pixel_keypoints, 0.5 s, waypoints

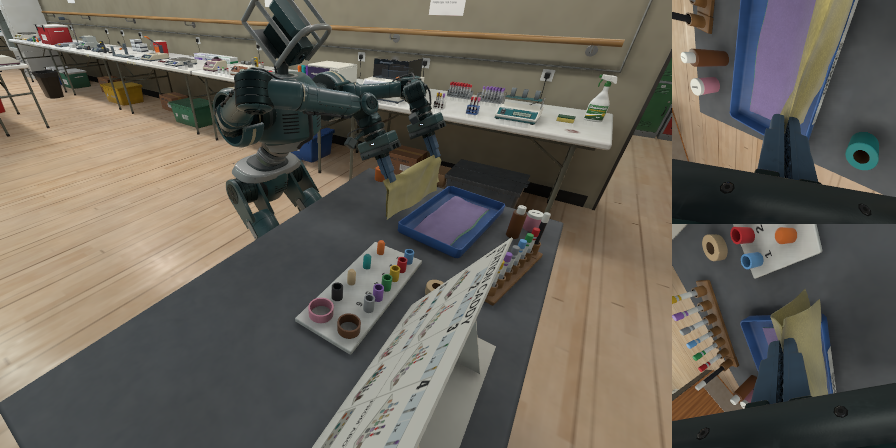R 154 -130 952, 37 91 19, -64 10 76, 2. L 327 -230 1108, 37 91 18, -64 11 76, 3. Base. Camera 1333, 1 -84 -55

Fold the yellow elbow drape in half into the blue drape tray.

R528375503547434501539437507 L577347502584401507592397500 B500500500
